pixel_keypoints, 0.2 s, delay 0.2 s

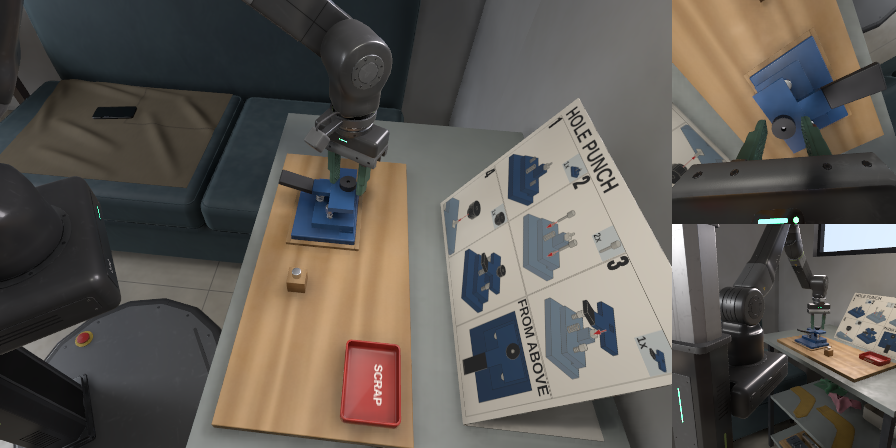R 21 -76 681, -3 64 77, -85 -43 32, 44. Camera 1346, 3 -64 -77

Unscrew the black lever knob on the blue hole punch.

R515351499519442506502429493
